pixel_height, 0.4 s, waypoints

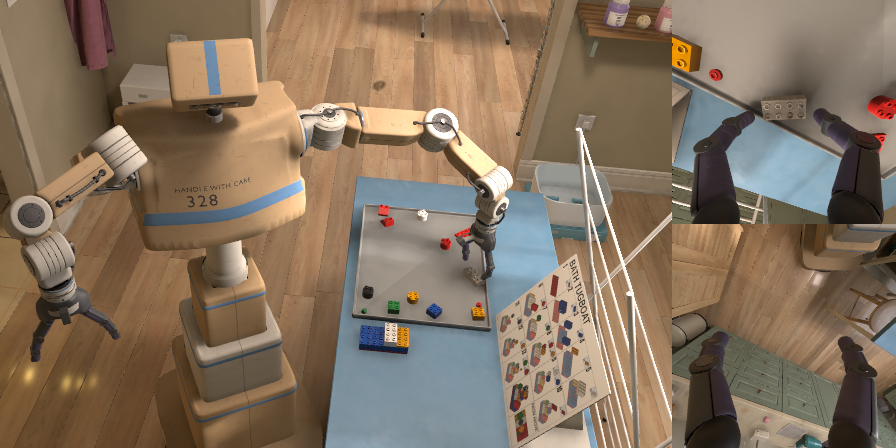R -450 1063 839, 0 100 0, 92 0 40, 126, tips 0 -74 146, 0 74 147. L 463 1368 1402, -1 100 0, -47 0 88, 70, tips 0 43 146, 0 -43 147. Base. Camera 1431, 3 66 75, 100 -5 0

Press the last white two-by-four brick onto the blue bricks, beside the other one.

R075344367500500500500 L475266056500500499501t500501500i500501499
